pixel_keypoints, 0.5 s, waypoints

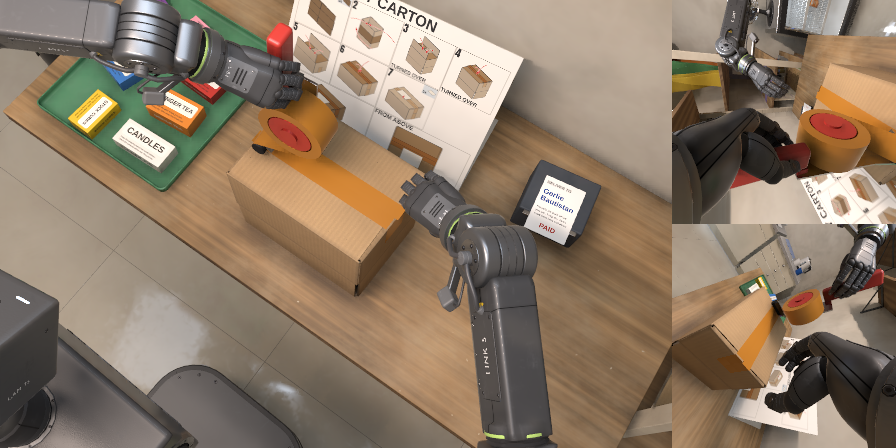R 131 -16 931, 19 0 98, -76 -63 15, 39, tips 13 13 104, 18 66 105, 4 65 105, -11 66 102, -23 68 92. L -76 -187 894, 37 -24 90, -80 -57 18, 16, tips 14 -23 104, 19 -52 106, 4 -52 105, -11 -51 103, -22 -50 92. Base. Camera 1182, 0 -36 -93

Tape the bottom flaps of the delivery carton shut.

R512449608544473593515438595t500500500i500500500r500501500l500500500 L373274511422271506434281507t501470488i498516494m499506497r501507497l500503499 B500500500
